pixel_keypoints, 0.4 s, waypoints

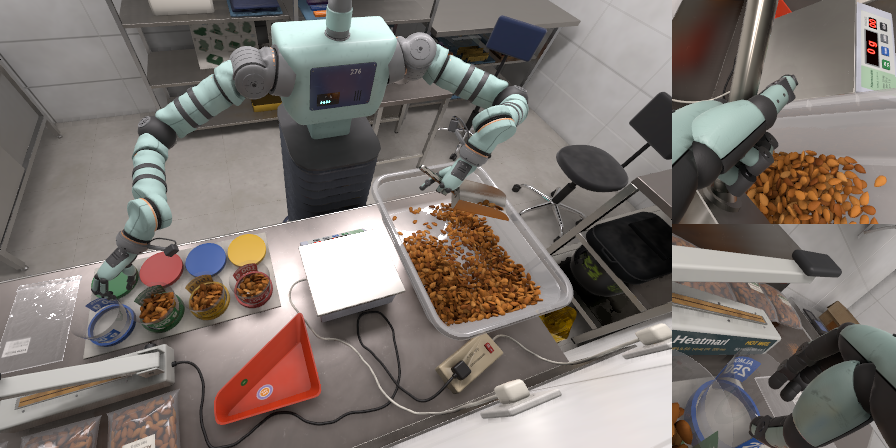R -500 154 709, -25 74 62, -59 39 -70, 24, tips 13 21 105, 18 58 105, 3 58 105. L 274 -84 810, -8 37 93, 53 -77 35, 0, tips 58 -77 68, 19 -38 48, 5 -37 45. Base. Camera 838, 7 -56 -82

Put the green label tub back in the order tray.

R263558483289596495264612494t500499500i500501499m500500500 L622414500603447500600456500t496497499i500498499m500498499 B500501500
